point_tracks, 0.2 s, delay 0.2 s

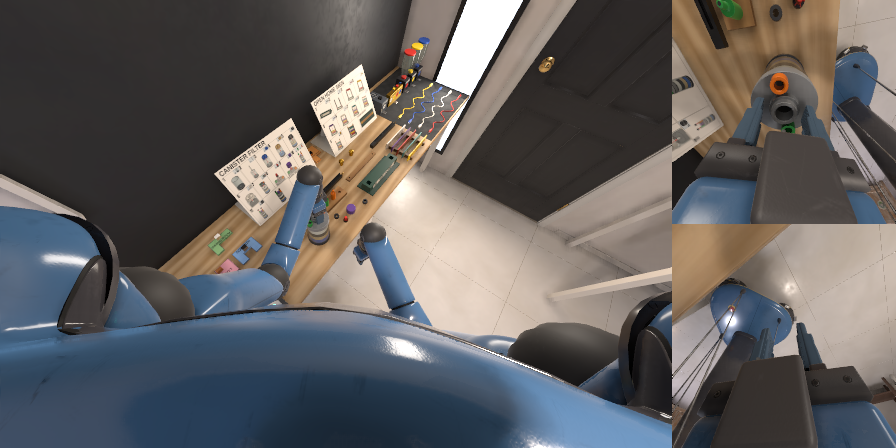R 113 136 884, 0 46 89, 86 -45 24, 35. L -78 -36 873, 0 46 89, 52 76 -39, 56. Base. Camera 947, 0 -46 -89
0: (367.5, 246.1, 0.778)
1: (357.8, 260.8, 0.878)
2: (369.4, 253.9, 0.891)
10: (312.1, 196.2, 0.766)
11: (319.7, 221.0, 0.858)
12: (310.3, 206.5, 0.888)
base: (0.000, 0.000, 0.000)

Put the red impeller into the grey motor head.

0: (349.7, 236.1, 0.808)
1: (344.8, 253.1, 0.905)
2: (351.0, 243.4, 0.924)
10: (299.7, 195.6, 0.726)
11: (309.0, 221.7, 0.817)
12: (299.6, 206.6, 0.847)
